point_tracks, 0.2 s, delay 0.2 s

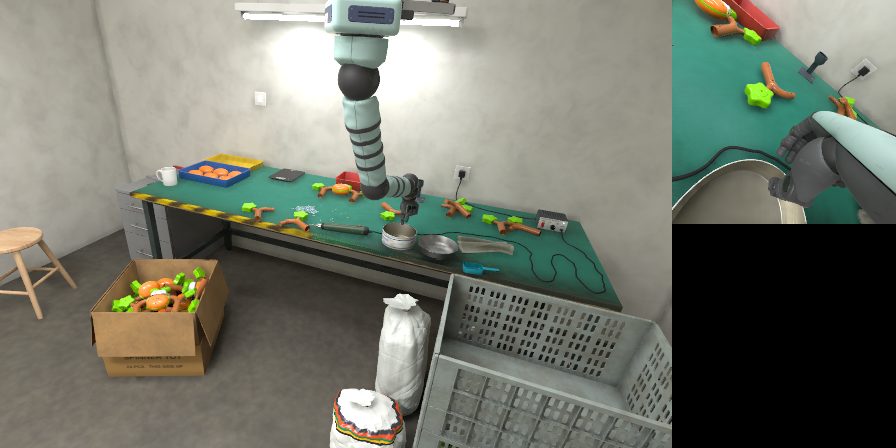R 315 -17 1712, -9 93 34, 36 -29 89, 28, tips 15 25 124, 22 68 125, 5 68 125, -11 40 66, -27 38 60. Base. Camera 1544, 5 -90 -44
0: (406.8, 194.6, 1.670)
1: (401.7, 220.9, 1.690)
2: (403.7, 218.0, 1.733)
3: (0.015, 0.025, 0.124)
4: (0.022, 0.068, 0.125)
5: (0.005, 0.068, 0.125)
6: (-0.011, 0.040, 0.066)
7: (-0.027, 0.038, 0.060)
base: (0.000, 0.000, 0.000)

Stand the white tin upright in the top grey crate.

0: (405.5, 204.0, 1.690)
1: (400.6, 229.7, 1.712)
2: (402.5, 226.9, 1.751)
3: (0.014, 0.027, 0.124)
4: (0.022, 0.065, 0.125)
5: (0.005, 0.065, 0.125)
6: (-0.011, 0.040, 0.065)
7: (-0.027, 0.037, 0.059)
